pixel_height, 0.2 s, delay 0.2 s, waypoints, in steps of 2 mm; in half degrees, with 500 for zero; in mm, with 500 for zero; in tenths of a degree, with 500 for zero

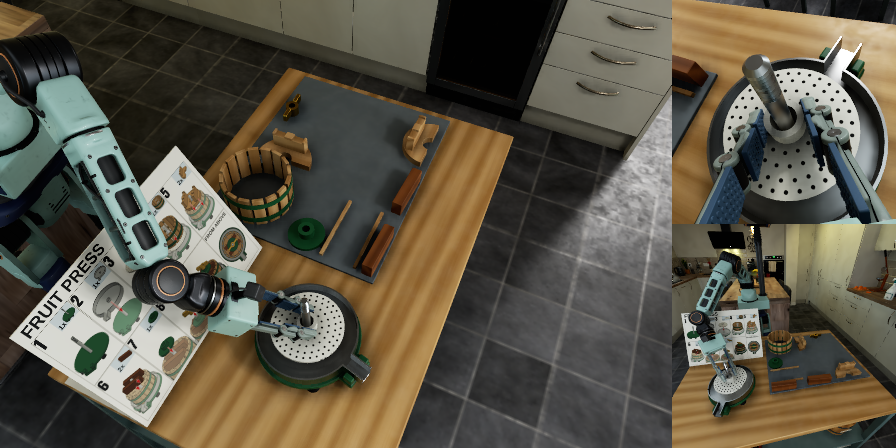R -66 889 398, 72 69 9, 13 0 -99, 37. Base. Camera 1867, 0 82 57, 100 0 0

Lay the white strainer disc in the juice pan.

R302322483501500499463
